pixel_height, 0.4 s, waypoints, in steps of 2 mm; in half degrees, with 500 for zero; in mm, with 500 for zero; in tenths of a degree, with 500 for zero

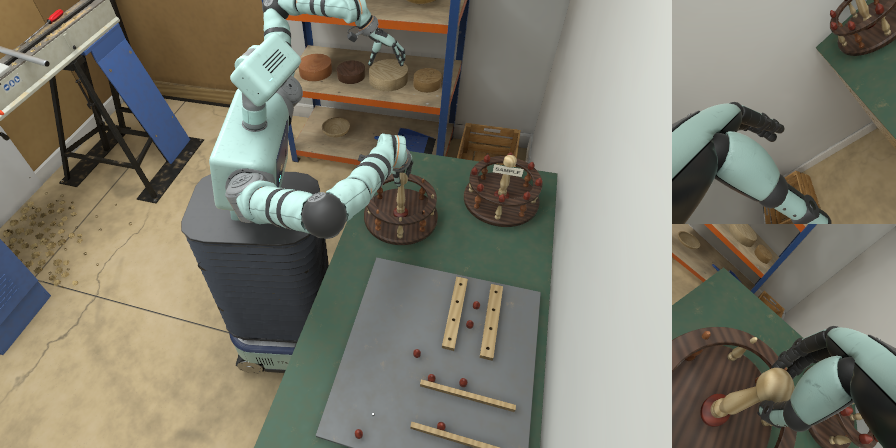R 106 969 1009, 0 100 -2, 49 1 87, 28, tips 12 20 104, 21 60 105, 5 60 105. L 92 867 1437, 0 100 0, -99 0 10, 81, tips 13 10 103, 18 -89 104, 3 -90 105. Base. Camera 2014, -6 75 66, 100 8 0

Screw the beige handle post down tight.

R400177524501603500485t503514497i499492498m500493498 L385062574500500500500 B500500500
